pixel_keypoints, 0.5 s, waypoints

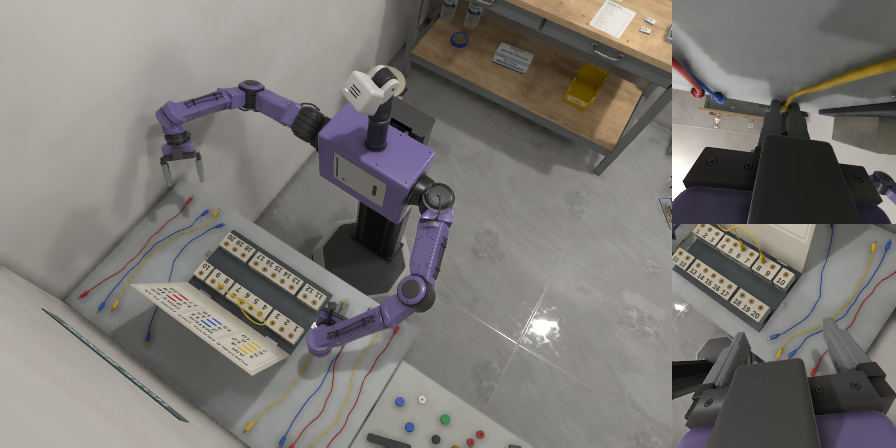R -494 -144 1582, 10 93 36, -99 14 -9, 94. L 23 285 1652, 35 -37 86, -89 -41 19, 11. Base. Camera 2477, 1 -44 -90

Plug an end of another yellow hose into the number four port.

R342379500367430500332437500 L496641469506612472511616474
